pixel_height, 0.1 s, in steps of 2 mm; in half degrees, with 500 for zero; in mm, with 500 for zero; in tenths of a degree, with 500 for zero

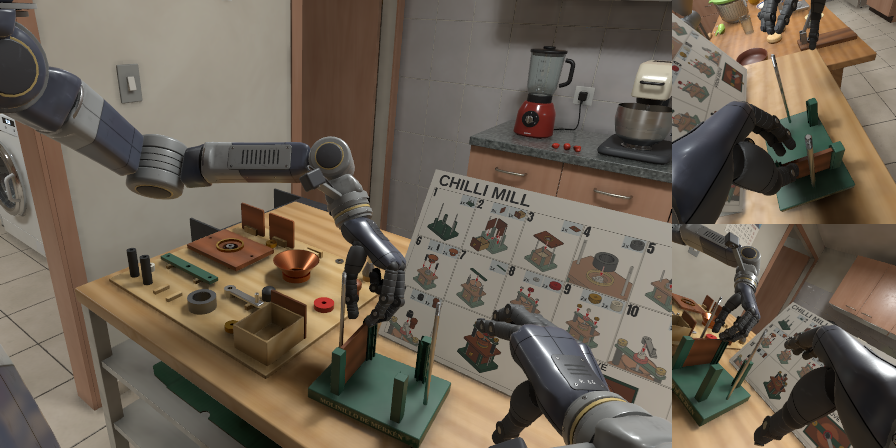R 184 358 416, -17 75 64, 1 -64 77, 96, tips 15 -12 123, 21 106 124, 4 106 125, -13 107 122, -28 104 102. L 54 401 596, -20 91 -37, -88 0 48, 15, tips 15 -32 124, 24 -62 126, 7 -62 125, -10 -41 66, -21 -39 60. Base. Camera 1392, 1 40 92, 100 -3 0

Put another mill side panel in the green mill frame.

R494377517 L361299504500495500503t500502500i500499500m500498500l500500500 B500500500
